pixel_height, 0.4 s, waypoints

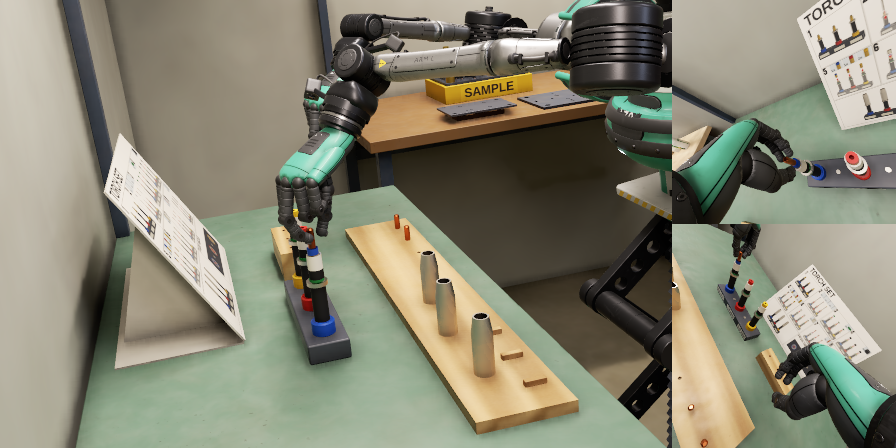R -38 335 1415, 0 100 0, -75 0 -66, 17, tips 15 31 124, 24 63 126, 6 63 125, -10 40 66, -21 39 59. L -76 352 1019, 1 100 0, 82 -1 57, 12, tips 15 -33 125, 24 -60 125, 6 -61 125, -10 -40 66, -21 -39 59. Base. Camera 519, -4 32 95, 99 12 0

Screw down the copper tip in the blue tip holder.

R337145184500500500499t500500500i500501500m500500500r500500499l501500500 L310228168499413500489t500493499i500504500m500505500r500500499l501500499 B500500500
